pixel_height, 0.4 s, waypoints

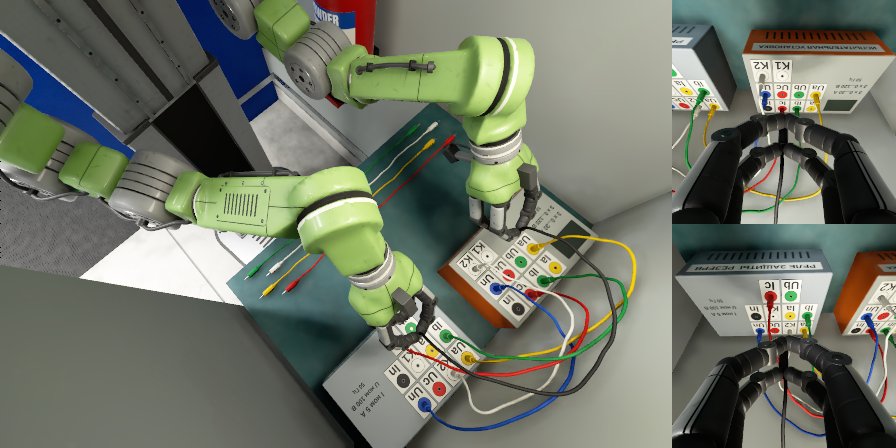R 78 503 1, 38 83 -41, 73 0 68, 0, tips 18 -2 145, 18 6 148, -18 7 145, -18 -9 145. L 246 505 156, 39 83 -41, 74 -1 67, 0, tips 18 5 144, 18 -4 143, -18 -8 145, -18 7 145. Base. Camera 746, -6 95 30, 100 6 0

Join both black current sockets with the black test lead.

R422307245499501499500t500537469i500447446m500453457r500547458 L497231243498499500500t500467474i500543461m500548456r500453456
